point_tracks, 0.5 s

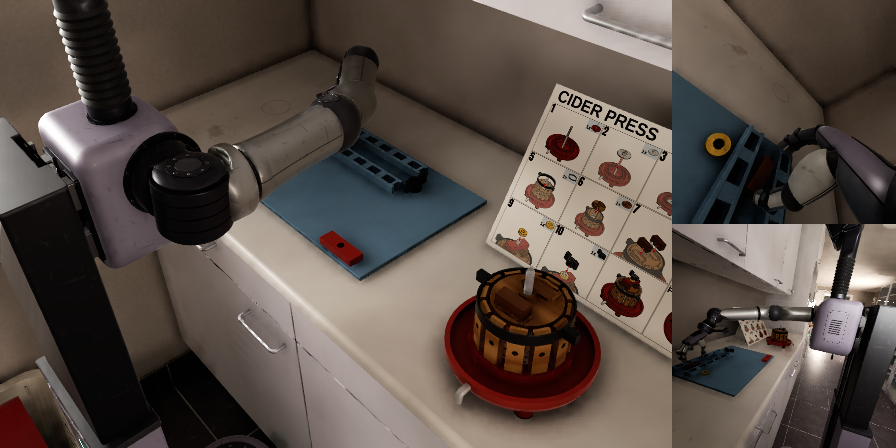R 10 -217 1553, 7 78 62, -38 -56 74, 58, tips 13 4 104, 20 74 105, 6 75 105, -9 34 55. Base. Camera 868, -7 -78 -63
0: (335.9, 70.5, 1.478)
1: (346.7, 130.1, 1.525)
2: (332.8, 113.4, 1.582)
3: (0.013, 0.004, 0.104)
4: (0.020, 0.074, 0.105)
5: (0.006, 0.075, 0.105)
6: (-0.009, 0.034, 0.055)
base: (0.000, 0.000, 0.000)

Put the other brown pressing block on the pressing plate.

0: (337.2, 82.6, 1.495)
1: (346.9, 139.7, 1.546)
2: (334.8, 125.1, 1.595)
3: (0.013, 0.010, 0.104)
4: (0.020, 0.069, 0.105)
5: (0.006, 0.071, 0.105)
